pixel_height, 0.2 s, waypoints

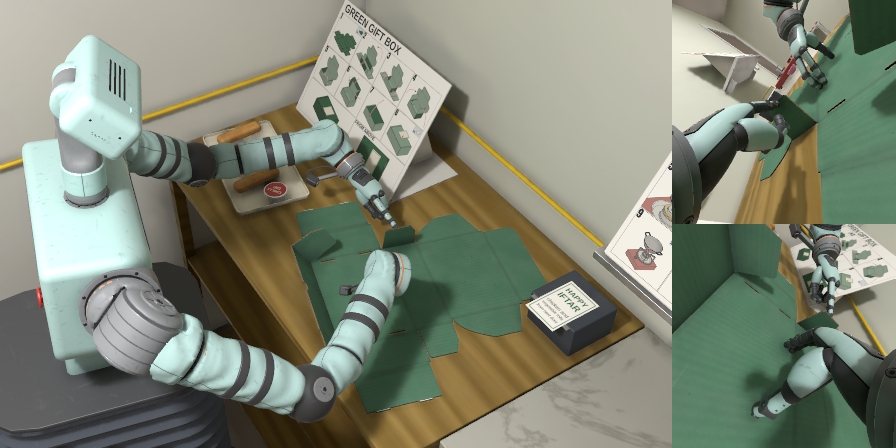R 70 1359 1228, 1 100 3, 8 -3 100, 81, tips 13 -10 102, 18 89 104, 4 90 106. L 77 1335 1426, 38 90 -22, -56 41 71, 0, tips 27 -66 79, 31 -111 91, 4 -34 54. Base. Camera 1372, -1 69 73, 100 2 0

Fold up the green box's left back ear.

R380300000498500501492t498504501m502495502 L387237020512498510500t500500500i498516506m500500500 B500500500
